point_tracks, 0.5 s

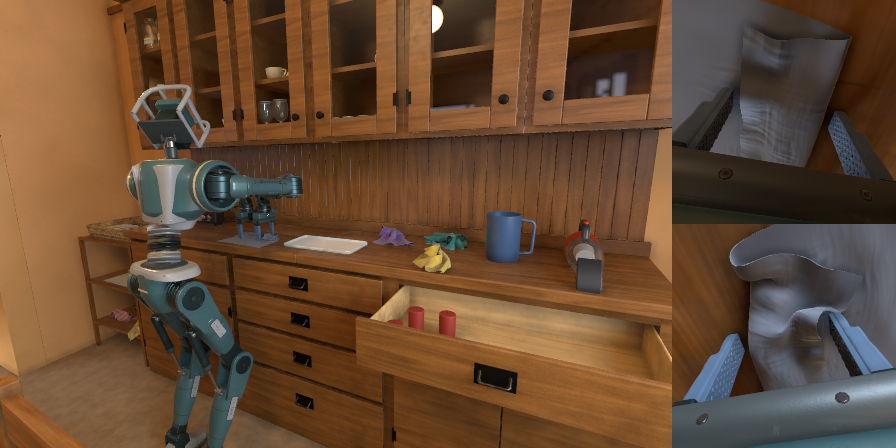R -342 60 1777, 3 98 20, -54 18 -82, 79. L -438 51 1838, 4 98 20, 55 -19 81, 88. Base. Camera 599, -3 -98 -20
0: (262.8, 210.9, 1.754)
1: (271.5, 233.3, 1.818)
2: (257.2, 237.5, 1.737)
10: (245.7, 209.6, 1.814)
11: (255.6, 230.9, 1.882)
12: (239.6, 235.5, 1.794)
base: (0.000, 0.000, 0.000)

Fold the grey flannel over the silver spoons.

0: (263.8, 210.7, 1.758)
1: (272.0, 233.1, 1.820)
2: (258.6, 237.1, 1.744)
10: (246.8, 209.3, 1.821)
11: (256.3, 230.7, 1.886)
12: (241.1, 235.0, 1.802)
